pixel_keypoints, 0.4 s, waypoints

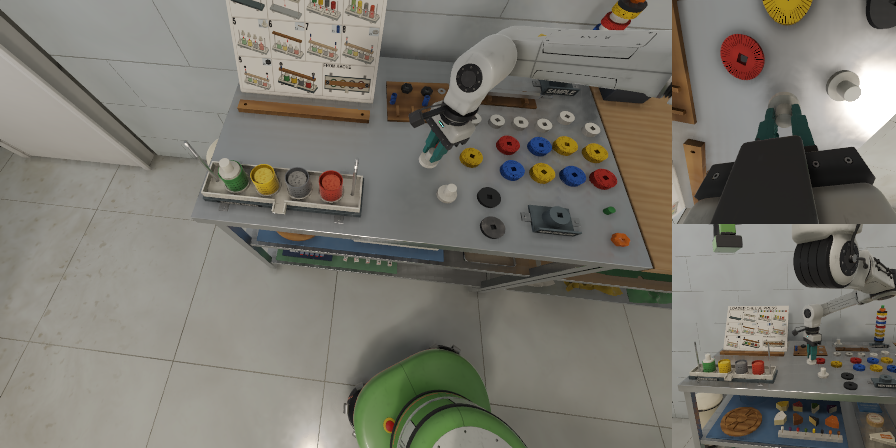R 247 -182 627, 0 36 93, 40 86 -33, 23. Base. Head -24 69. Camera 583, 0 -36 -93

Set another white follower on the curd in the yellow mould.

R594306378571364399579381401 B500500500
